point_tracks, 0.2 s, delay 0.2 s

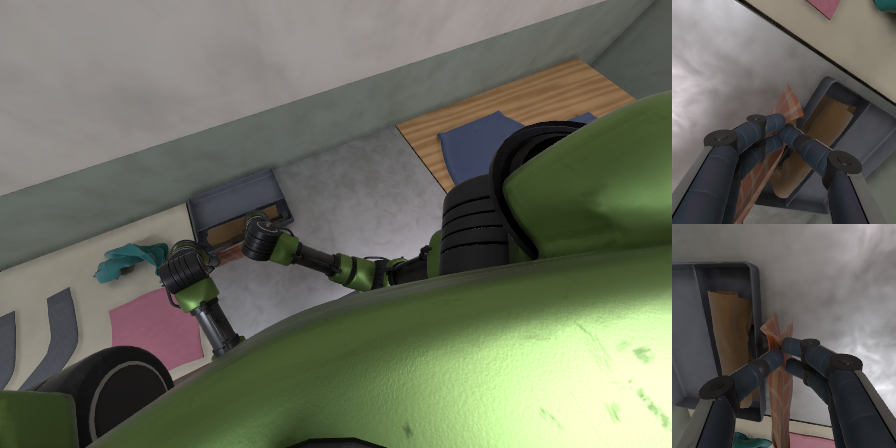R -229 32 752, -8 23 97, 51 84 -16, 0, tips 0 -9 146, 12 6 147, -12 7 147. L -402 112 719, -8 24 97, -74 -67 10, 0, tips 0 4 146, 12 -7 147, -12 -7 147. Base. Head -24 67. Camera 861, 0 -38 -92
0: (257.8, 224.4, 0.636)
1: (265.5, 230.0, 0.754)
2: (268.3, 235.1, 0.751)
3: (0.000, -0.009, 0.146)
4: (0.012, 0.006, 0.147)
5: (-0.012, 0.007, 0.147)
10: (189.0, 254.2, 0.603)
11: (207.7, 255.9, 0.720)
12: (211.9, 260.1, 0.718)
13: (0.000, 0.004, 0.146)
14: (0.012, -0.007, 0.147)
15: (-0.012, -0.007, 0.147)
base: (0.000, 0.000, 0.000)
head: (-0.415, 1.176)

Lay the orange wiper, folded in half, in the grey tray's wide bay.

0: (258.5, 218.9, 0.661)
1: (265.9, 225.2, 0.779)
2: (268.5, 230.1, 0.776)
3: (0.000, 0.015, 0.133)
4: (0.012, -0.012, 0.138)
5: (-0.012, -0.010, 0.138)
10: (191.8, 246.8, 0.628)
11: (209.4, 249.6, 0.746)
12: (213.5, 253.7, 0.743)
13: (0.000, -0.019, 0.132)
14: (0.012, 0.010, 0.138)
15: (-0.012, 0.012, 0.138)
head: (-0.414, 1.173)
